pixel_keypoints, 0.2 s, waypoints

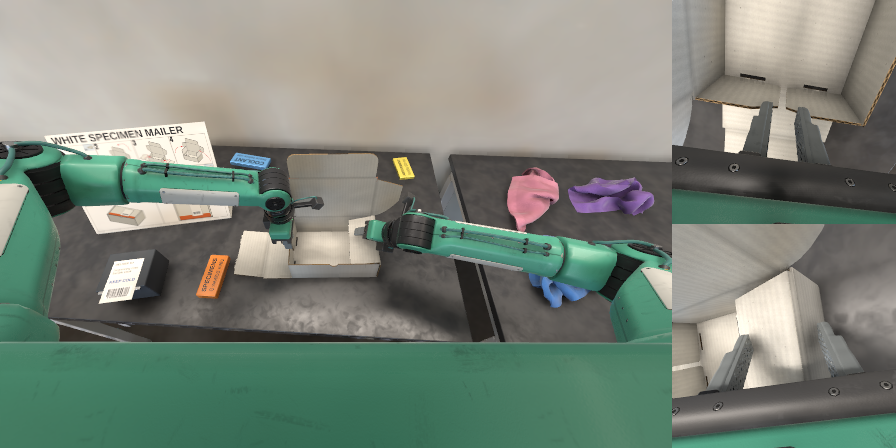R 96 30 736, -34 6 94, 92 22 32, 65. L -132 45 720, 1 57 82, 1 82 -57, 23. Base. Head 0 55. Camera 1498, 0 -57 -82

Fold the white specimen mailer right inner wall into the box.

R535520533519524558544522516 L445488512452537508453514514 B501499500 E505497
